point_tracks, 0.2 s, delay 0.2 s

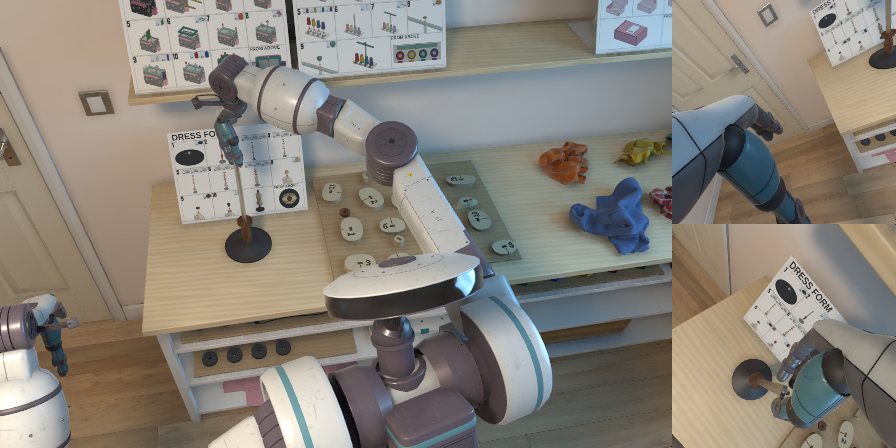R -276 -180 1529, 21 90 38, -42 -26 87, 24, tips 21 36 153, 30 80 155, 6 80 154. L -592 248 1191, -1 68 73, 38 68 -63, 119, tips 22 14 152, 30 -130 154, 6 -130 154. Base. Camera 2150, 1 -68 -73
0: (222.0, 114.8, 1.484)
1: (236.7, 158.7, 1.510)
2: (232.6, 156.1, 1.548)
3: (0.021, 0.036, 0.153)
4: (0.030, 0.080, 0.155)
5: (0.006, 0.080, 0.154)
10: (36.9, 306.8, 1.103)
11: (60.6, 366.2, 1.147)
12: (56.2, 313.6, 1.235)
13: (0.022, 0.014, 0.152)
14: (0.030, -0.130, 0.154)
15: (0.006, -0.130, 0.154)
base: (0.000, 0.000, 0.000)

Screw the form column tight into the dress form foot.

0: (208.4, 122.7, 1.458)
1: (239.4, 156.0, 1.516)
2: (226.9, 159.1, 1.538)
3: (0.021, 0.035, 0.153)
4: (0.030, 0.081, 0.155)
5: (0.005, 0.080, 0.154)
10: (36.8, 307.0, 1.103)
11: (60.5, 366.3, 1.147)
12: (56.1, 313.7, 1.235)
